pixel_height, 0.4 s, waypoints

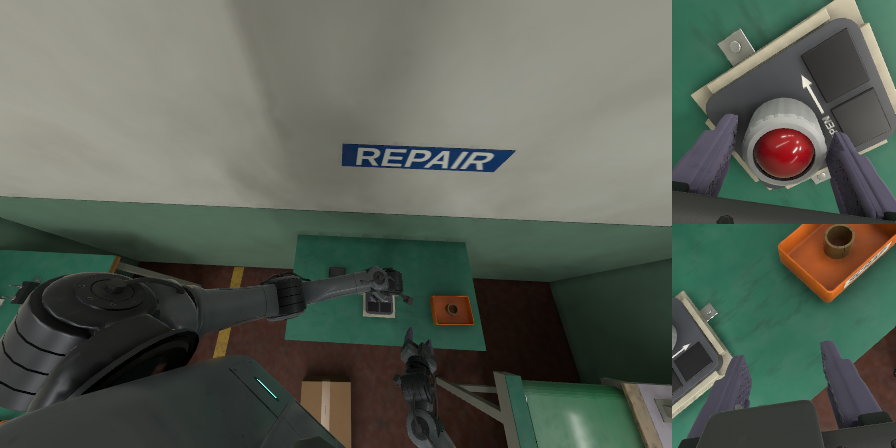R 291 883 -48, 36 77 54, 83 0 -56, 60. L 181 954 121, 0 100 0, -71 0 -71, 74. Base. Camera 1004, 0 91 40, 100 0 0

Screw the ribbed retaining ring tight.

R418337121 L379290050500501500460 B500500500
